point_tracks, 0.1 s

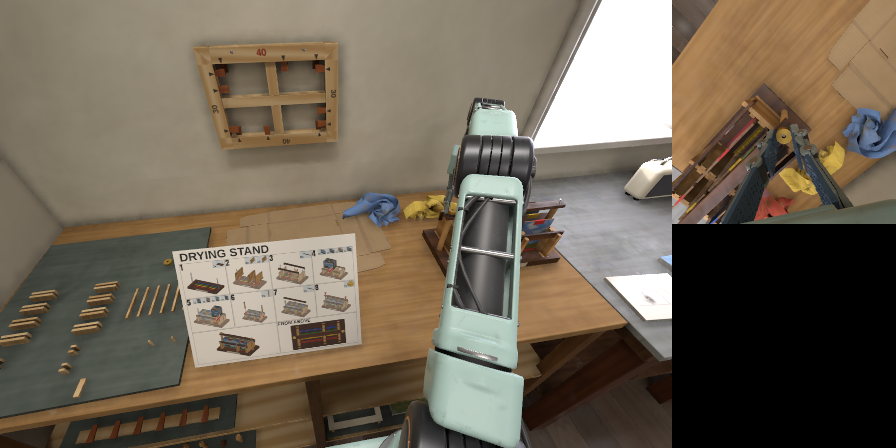R 353 -50 866, 1 75 67, -93 -24 28, 22. Base. Camera 747, 0 -75 -67
0: (464.3, 171.6, 0.786)
1: (460.1, 207.7, 0.860)
2: (445.3, 204.6, 0.872)
base: (0.000, 0.000, 0.000)

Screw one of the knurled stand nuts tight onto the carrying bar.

0: (463.4, 172.3, 0.787)
1: (457.0, 209.6, 0.857)
2: (447.0, 204.2, 0.876)
